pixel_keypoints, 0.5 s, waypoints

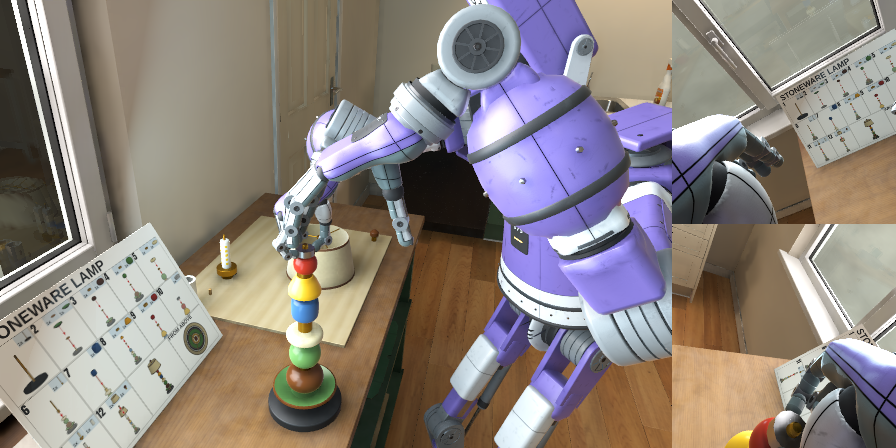R -51 53 795, -1 91 42, -79 25 -56, 16, tips 16 25 107, 18 67 107, 7 44 64, -10 42 57. L 17 9 532, -3 90 44, 100 7 -7, 96, tips 15 12 123, 21 -106 124, 4 -106 125, -13 -107 122. Base. Camera 722, 3 -90 -44

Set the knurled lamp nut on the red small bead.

R469445501475550484463546518t500502499i501495498m500500500r500499501 L520350500 B500500500
